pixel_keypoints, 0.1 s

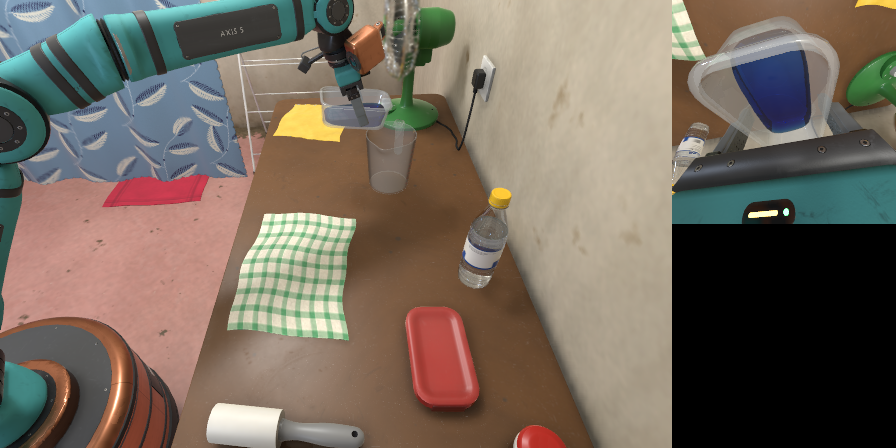R 56 -267 843, 34 61 72, -8 -74 67, 90. Camera 601, -5 -72 -70

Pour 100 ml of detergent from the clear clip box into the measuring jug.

R517247487528341501523304489
